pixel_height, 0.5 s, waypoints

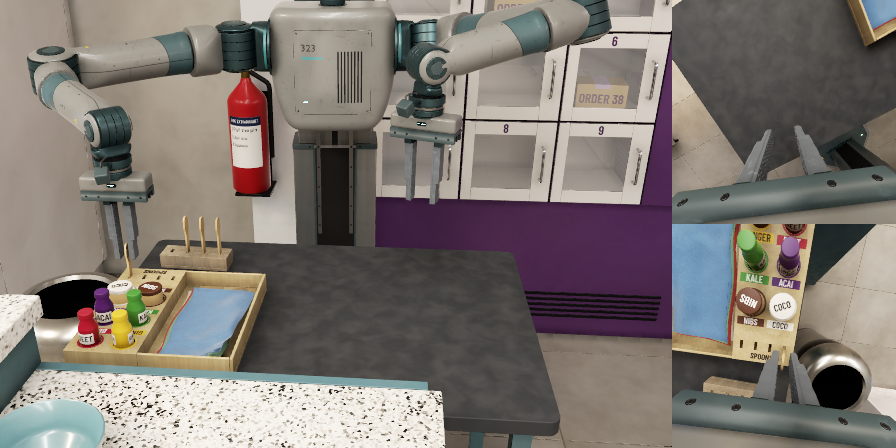R -424 635 1273, 0 100 0, -100 0 10, 18. L 168 532 1311, -1 100 -1, -90 0 44, 38. Base. Camera 731, 0 41 91, 100 1 0

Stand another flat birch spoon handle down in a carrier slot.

R125229142500500500500 L421194199500500500500 B500500500
